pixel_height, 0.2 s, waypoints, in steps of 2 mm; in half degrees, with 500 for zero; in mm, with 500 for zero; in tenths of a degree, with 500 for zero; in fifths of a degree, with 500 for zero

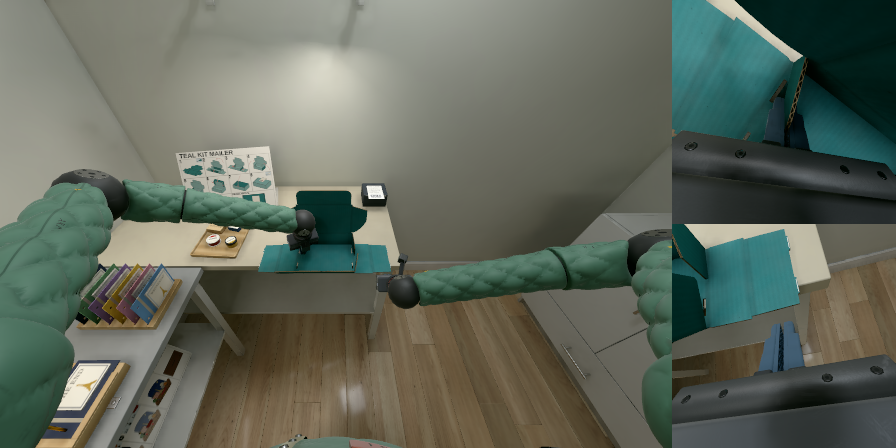R 187 709 489, 0 71 71, 100 -1 0, 3. L -137 726 632, -11 96 24, 92 1 39, 2. Base. Head 0 42. Camera 1543, 0 67 74, 100 0 0

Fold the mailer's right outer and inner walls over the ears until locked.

R387276417500500500504 L303252402499499500498 B500500500 E501500
